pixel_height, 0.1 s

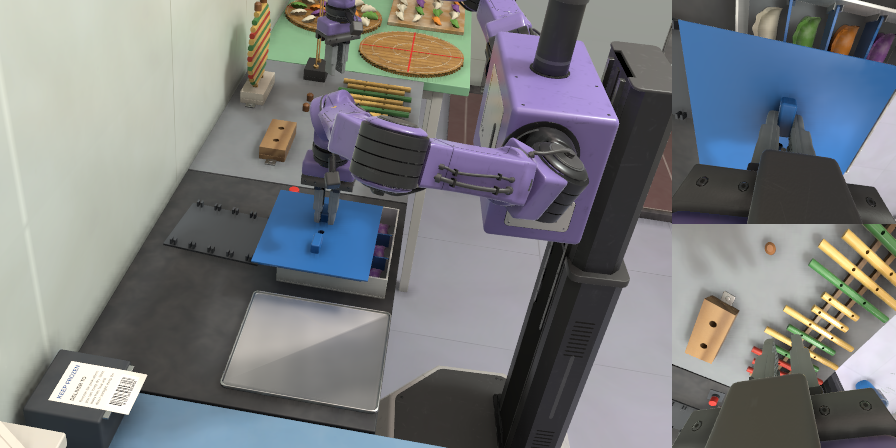R 65 764 1726, 0 100 0, 82 0 57, 18. L 53 835 1215, 0 100 0, 99 0 -16, 15. Base. Camera 926, 5 57 82, 100 -9 0

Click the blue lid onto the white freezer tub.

R334067162 L338209085500500499485 B500500500
